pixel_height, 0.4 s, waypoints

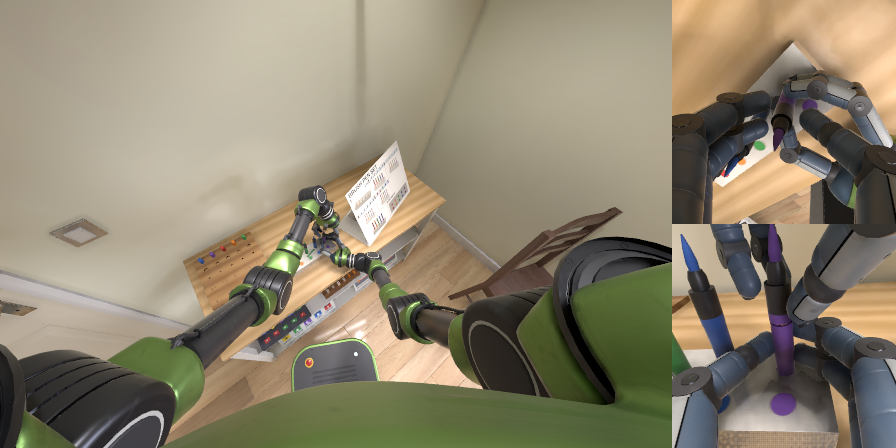R -51 874 480, -65 10 76, 76 0 65, 8, tips 0 -13 145, 12 11 145, -12 12 145. L -50 829 482, -17 99 4, 95 17 -25, 22, tips 0 20 145, 12 -18 146, -12 -19 146. Base. Camera 939, 0 84 54, 100 0 0

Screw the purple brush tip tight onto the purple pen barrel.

R324239065500500500492t500521490i500480490m500481491 L323233111506382498491t500494500i500504501m500504501 B500500500
